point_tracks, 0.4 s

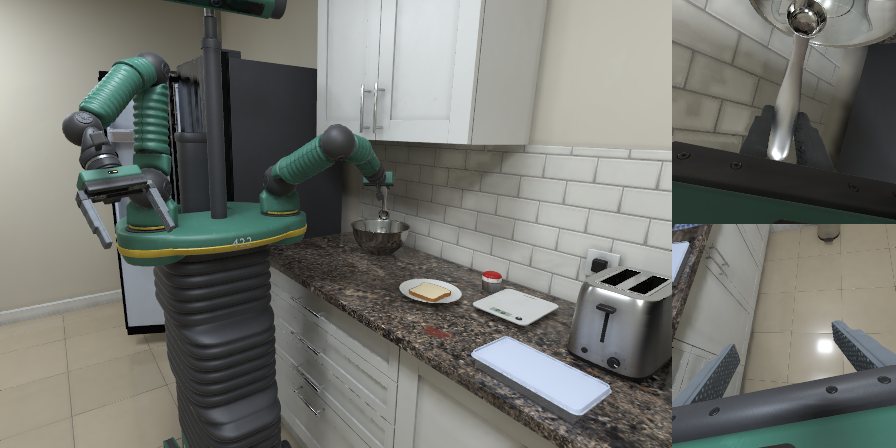R -382 16 759, 55 81 -20, -62 24 -74, 110. L 192 -154 1572, 27 12 95, -96 -4 28, 26. Base. Camera 1429, 2 -97 -23
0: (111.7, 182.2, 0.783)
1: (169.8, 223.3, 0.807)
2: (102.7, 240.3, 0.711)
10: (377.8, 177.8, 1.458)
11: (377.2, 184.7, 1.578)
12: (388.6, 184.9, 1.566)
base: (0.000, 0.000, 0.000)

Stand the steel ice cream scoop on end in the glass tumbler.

0: (111.9, 182.2, 0.783)
1: (170.0, 223.2, 0.808)
2: (102.9, 240.2, 0.711)
10: (375.1, 178.8, 1.490)
11: (378.6, 185.2, 1.607)
12: (383.4, 185.5, 1.601)
